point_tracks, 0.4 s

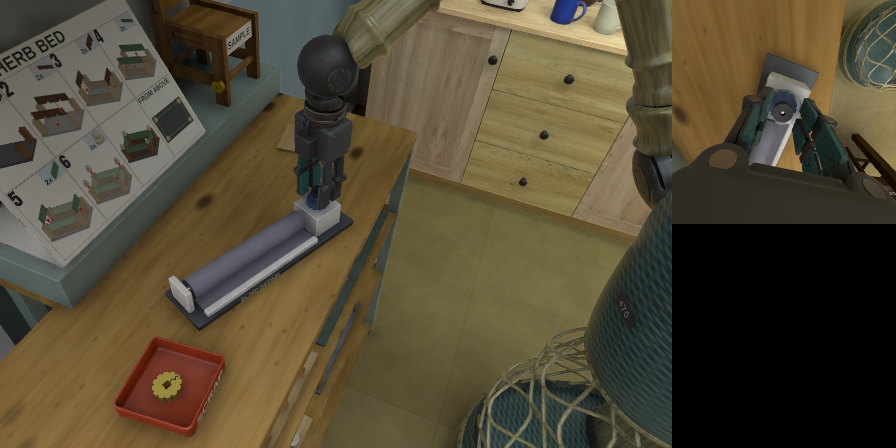R -30 -64 890, -8 70 71, 75 51 -43, 37. Camera 686, 8 -70 -71
0: (321.9, 130.0, 0.805)
1: (306.3, 179.0, 0.902)
2: (330.0, 194.5, 0.877)

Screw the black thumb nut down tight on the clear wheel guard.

0: (321.0, 129.7, 0.806)
1: (301.3, 187.2, 0.886)
2: (333.1, 185.3, 0.896)
